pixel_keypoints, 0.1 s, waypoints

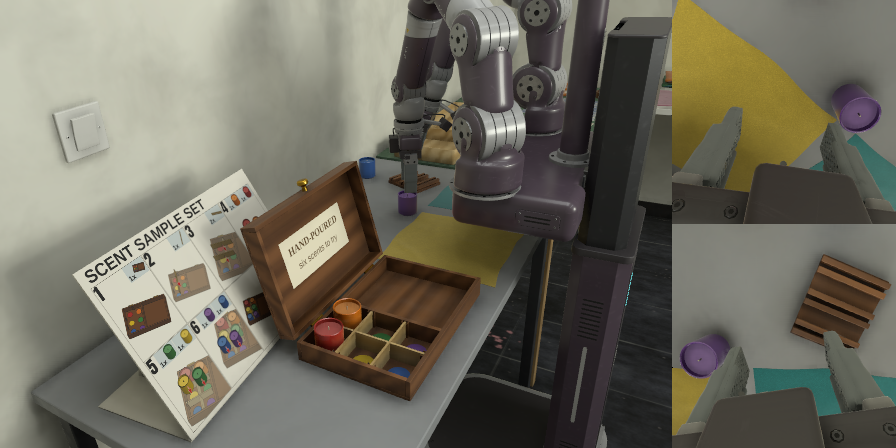R 217 -206 1529, -19 83 52, 36 -44 83, 69. L 176 -104 1339, 6 89 45, 2 -45 89, 72. Base. Camera 650, -6 -89 -45

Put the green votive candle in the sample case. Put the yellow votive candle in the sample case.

R589327499573396499581380499 L571363499570424500573445500 B510485496
